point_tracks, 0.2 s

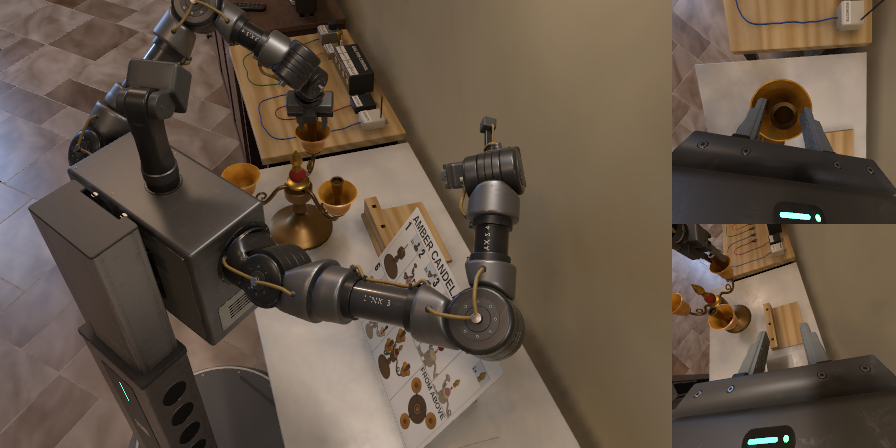R 246 -102 1261, -16 -6 99, 98 -16 15, 44. L -59 -255 1597, 3 35 94, 100 2 -4, 48. Base. Camera 1215, -1 -69 -72
0: (480.3, 171.0, 1.143)
1: (442.3, 174.6, 1.256)
2: (472.3, 170.0, 1.266)
10: (308.6, 97.4, 1.484)
11: (325.1, 122.9, 1.596)
12: (298.5, 122.5, 1.598)
base: (0.000, 0.000, 0.000)

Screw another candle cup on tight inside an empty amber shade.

0: (480.3, 171.1, 1.143)
1: (442.2, 174.6, 1.257)
2: (472.3, 170.0, 1.266)
10: (314.3, 93.5, 1.490)
11: (324.4, 120.4, 1.604)
12: (298.8, 125.6, 1.591)
